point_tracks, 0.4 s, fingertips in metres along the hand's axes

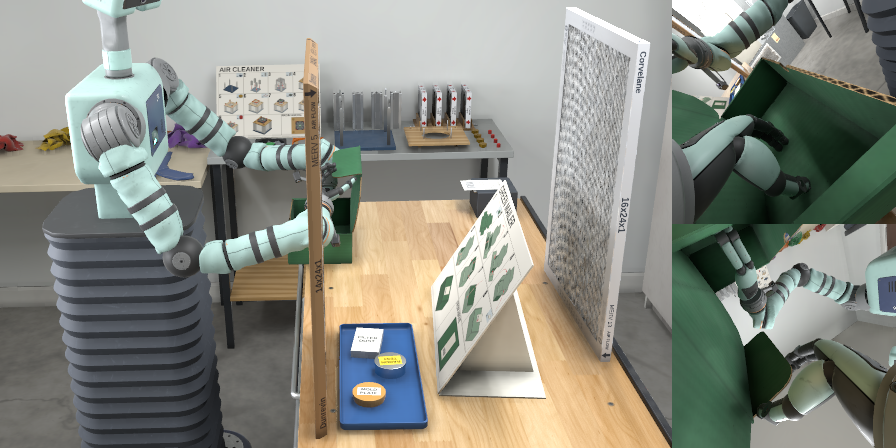R 15 -116 1955, 73 -56 40, -66 -42 62, 55, tips 13 6 105, 17 75 105, 3 73 105. L -31 21 2159, 9 92 38, 1 -39 92, 50, tips 14 -8 104, 18 -71 105, 3 -70 105. Base. Camera 1821, -2 -92 -39
0: (303.5, 201.6, 1.907)
1: (352.1, 180.0, 1.932)
2: (330.7, 167.8, 1.978)
3 thumb: (0.013, 0.006, 0.105)
4 index: (0.017, 0.075, 0.105)
5 middle: (0.003, 0.073, 0.105)
10: (318.6, 188.0, 2.114)
11: (323.6, 225.9, 2.192)
12: (322.8, 236.5, 2.127)
13 thumb: (0.014, -0.008, 0.104)
14 index: (0.018, -0.071, 0.105)
15 middle: (0.003, -0.070, 0.105)
base: (0.000, 0.000, 0.000)

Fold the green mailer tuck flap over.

0: (300.4, 200.9, 1.897)
1: (349.3, 181.3, 1.925)
2: (331.0, 169.2, 1.966)
3 thumb: (0.013, 0.010, 0.105)
4 index: (0.018, 0.069, 0.105)
5 middle: (0.003, 0.069, 0.105)
10: (319.0, 191.5, 2.118)
11: (323.9, 228.8, 2.198)
12: (323.1, 239.9, 2.131)
13 thumb: (0.009, -0.008, 0.105)
14 index: (0.019, -0.075, 0.105)
15 middle: (0.003, -0.071, 0.106)
